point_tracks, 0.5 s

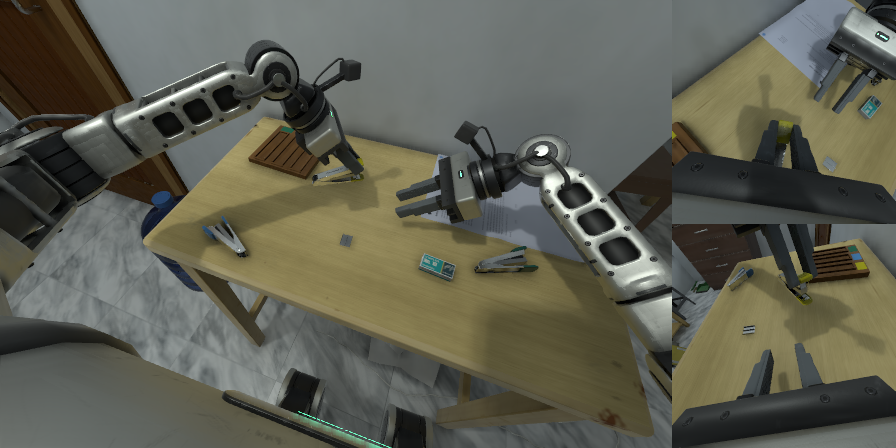R 124 -39 504, -81 24 54, 17 -78 60, 31. L 34 -114 509, 57 42 71, 17 78 -60, 18. Base. Head 18 52. Camera 419, 0 -61 -79
0: (473.4, 180.8, 0.440)
1: (402.5, 212.5, 0.489)
2: (403.1, 192.1, 0.520)
10: (312.7, 116.5, 0.424)
11: (355.6, 168.4, 0.497)
12: (351.2, 155.1, 0.520)
base: (0.000, 0.000, 0.000)
head: (0.306, 0.913)

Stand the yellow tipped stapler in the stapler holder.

0: (473.4, 180.8, 0.440)
1: (402.5, 212.5, 0.489)
2: (403.1, 192.2, 0.520)
10: (289.6, 83.9, 0.442)
11: (327.1, 123.4, 0.546)
12: (314.3, 117.2, 0.559)
